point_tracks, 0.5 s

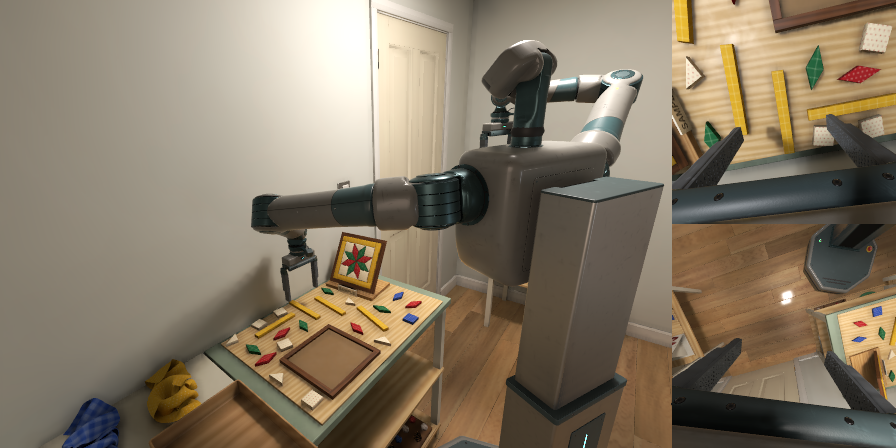R 643 -237 1306, 6 95 32, -92 18 -35, 128. L -135 268 1300, 6 95 32, -71 26 -65, 128. Base. Camera 763, -6 -95 -32
0: (497.5, 133.5, 1.268)
1: (507.9, 162.2, 1.332)
2: (480.7, 166.4, 1.280)
10: (298.4, 262.7, 1.262)
11: (286.4, 297.5, 1.252)
12: (315.1, 282.8, 1.348)
base: (0.000, 0.000, 0.000)

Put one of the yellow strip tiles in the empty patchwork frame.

0: (497.4, 133.5, 1.268)
1: (507.9, 162.3, 1.332)
2: (480.6, 166.4, 1.280)
10: (299.7, 276.0, 1.279)
11: (297.3, 305.2, 1.300)
12: (307.7, 299.5, 1.335)
